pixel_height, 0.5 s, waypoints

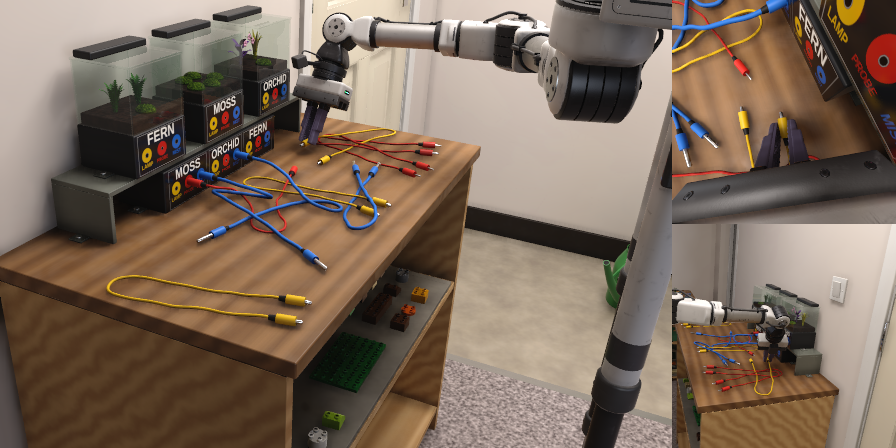R -33 492 1402, -26 89 -38, -82 1 57, 12. Camera 525, 2 44 90, 100 -5 0

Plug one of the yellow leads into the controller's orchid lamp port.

R293132066499549501489
